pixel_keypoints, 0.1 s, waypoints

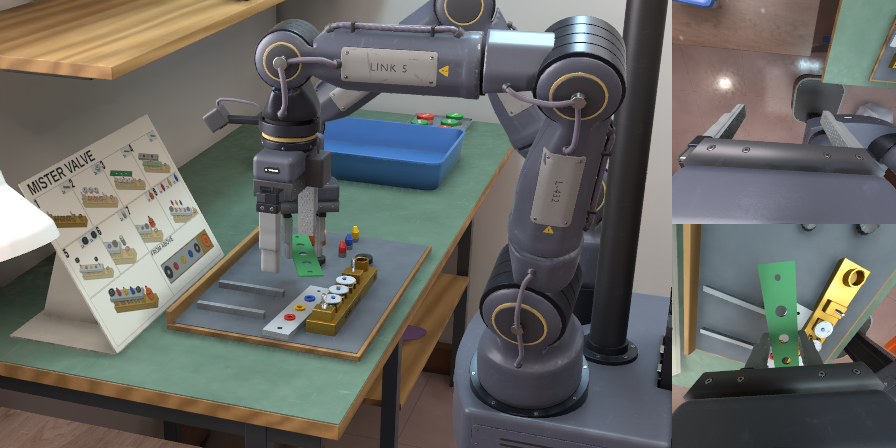R -55 43 1882, -2 94 35, 99 -4 16, 40. L -54 22 1311, -2 93 36, 31 -34 89, 110. Base. Camera 1630, 2 -93 -36

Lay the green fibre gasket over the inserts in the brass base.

R477447489460545496492551484 L453381500472499500433558500 B500500500
